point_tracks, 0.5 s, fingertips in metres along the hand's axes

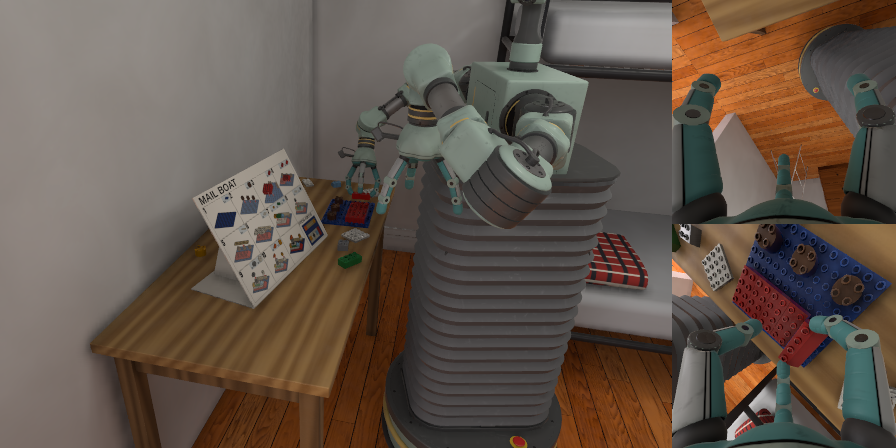R 88 -115 1686, -11 99 -6, 12 7 99, 63, tips 0 -36 146, 36 20 147, -36 20 147. L 155 -49 938, -2 90 44, -2 -44 90, 142, tips 0 82 147, 71 -41 147, -71 -41 147. Base. Camera 714, 2 -90 -44
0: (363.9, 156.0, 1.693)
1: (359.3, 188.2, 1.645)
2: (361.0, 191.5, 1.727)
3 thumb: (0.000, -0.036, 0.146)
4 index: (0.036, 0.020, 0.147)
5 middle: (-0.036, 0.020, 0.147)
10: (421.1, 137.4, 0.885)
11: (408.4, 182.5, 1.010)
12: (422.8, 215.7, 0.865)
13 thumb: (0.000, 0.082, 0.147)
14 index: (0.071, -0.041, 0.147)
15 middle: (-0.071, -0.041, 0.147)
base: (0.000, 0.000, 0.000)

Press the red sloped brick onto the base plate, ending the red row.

0: (363.6, 161.6, 1.694)
1: (358.7, 194.7, 1.658)
2: (360.7, 196.5, 1.725)
3 thumb: (0.000, -0.037, 0.146)
4 index: (-0.010, 0.015, 0.128)
5 middle: (0.010, 0.015, 0.128)
10: (421.2, 137.5, 0.885)
11: (408.4, 182.5, 1.010)
12: (422.8, 215.8, 0.865)
